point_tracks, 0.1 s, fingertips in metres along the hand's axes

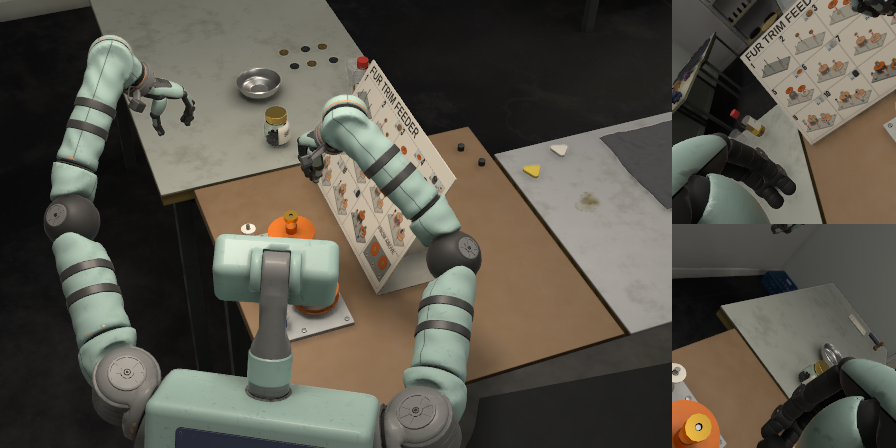R -44 -92 1861, 0 73 68, -50 -59 64, 8, tips 13 27 104, 18 47 105, 4 47 105. L -305 -186 1900, -1 73 68, -79 42 -46, 41, tips 13 -13 105, 18 -66 105, 4 -66 105. Base. Camera 1428, 0 -73 -68
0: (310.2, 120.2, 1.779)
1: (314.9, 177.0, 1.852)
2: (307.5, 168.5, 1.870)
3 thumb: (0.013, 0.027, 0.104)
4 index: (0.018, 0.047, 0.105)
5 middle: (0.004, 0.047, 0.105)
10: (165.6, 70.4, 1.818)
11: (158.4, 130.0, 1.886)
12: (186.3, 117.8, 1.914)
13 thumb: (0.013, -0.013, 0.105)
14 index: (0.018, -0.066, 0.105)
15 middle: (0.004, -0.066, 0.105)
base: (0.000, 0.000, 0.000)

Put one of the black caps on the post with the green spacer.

0: (285.3, 130.7, 1.803)
1: (289.9, 185.0, 1.879)
2: (284.5, 179.1, 1.891)
3 thumb: (0.013, 0.035, 0.102)
4 index: (0.017, 0.042, 0.103)
5 middle: (0.004, 0.044, 0.103)
13 thumb: (0.013, -0.012, 0.105)
